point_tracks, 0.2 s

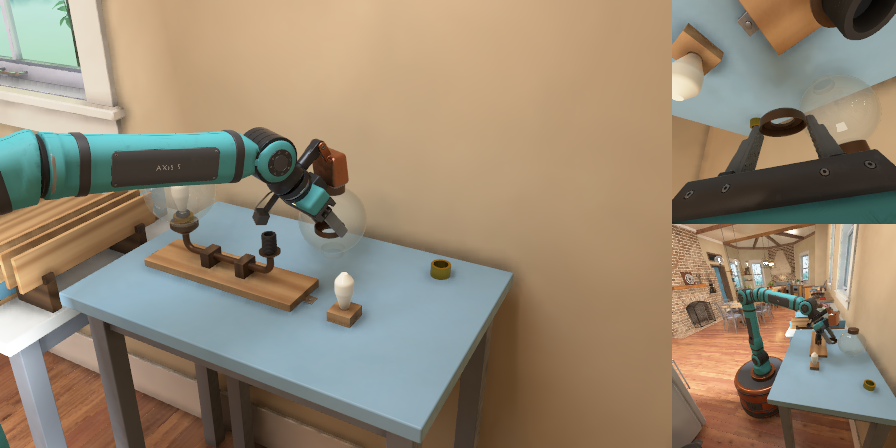R -13 0 1253, 48 53 70, -64 -33 69, 60. Base. Camera 698, -1 -90 -44
0: (296.7, 188.5, 1.169)
1: (341.5, 230.1, 1.225)
2: (316.0, 216.6, 1.281)
base: (0.000, 0.000, 0.000)

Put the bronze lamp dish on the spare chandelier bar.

0: (263.6, 177.3, 1.151)
1: (308.7, 218.7, 1.213)
2: (285.2, 207.4, 1.260)
